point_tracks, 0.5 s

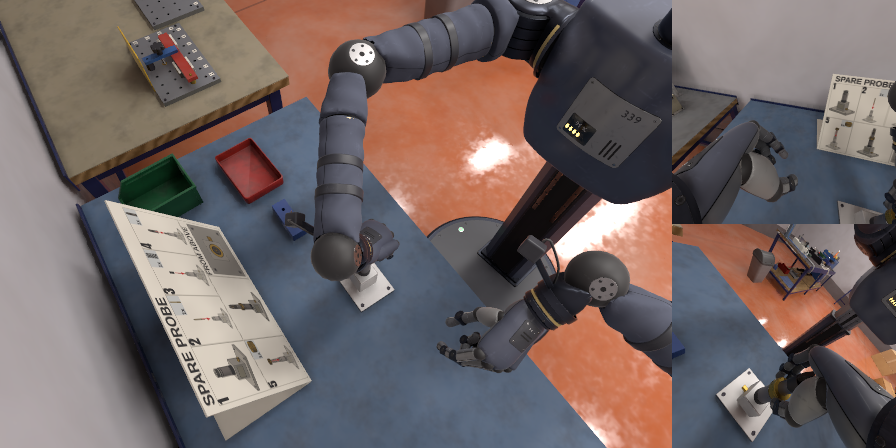R 58 61 834, 2 49 87, 62 -69 37, 25, tips 15 26 124, 24 66 125, 6 66 124, -10 43 56, -22 42 51. L 176 173 665, -55 14 83, 43 -79 43, 15, tips 15 -26 125, 15 -67 125, 6 -44 75, -10 -40 66, -21 -39 60. Base. Camera 1723, -1 -47 -88
0: (366.9, 224.7, 0.729)
1: (357.5, 262.6, 0.825)
2: (371.1, 246.1, 0.842)
3: (0.015, 0.026, 0.124)
4: (0.024, 0.066, 0.125)
5: (0.006, 0.066, 0.124)
6: (-0.010, 0.043, 0.056)
7: (-0.022, 0.042, 0.051)
10: (516.9, 340.2, 0.566)
11: (451.4, 323.8, 0.672)
12: (444.3, 343.9, 0.657)
13: (0.015, -0.026, 0.125)
14: (0.015, -0.067, 0.125)
15: (0.006, -0.044, 0.075)
16: (-0.010, -0.040, 0.066)
17: (-0.021, -0.039, 0.060)
base: (0.000, 0.000, 0.000)

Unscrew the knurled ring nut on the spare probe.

0: (367.7, 225.4, 0.727)
1: (359.4, 265.4, 0.822)
2: (368.8, 242.9, 0.844)
3: (0.015, 0.022, 0.124)
4: (0.024, 0.070, 0.125)
5: (0.006, 0.071, 0.125)
6: (-0.010, 0.042, 0.056)
10: (517.3, 340.1, 0.566)
11: (451.6, 323.9, 0.672)
12: (444.6, 343.6, 0.657)
13: (0.015, -0.027, 0.124)
15: (0.007, -0.044, 0.075)
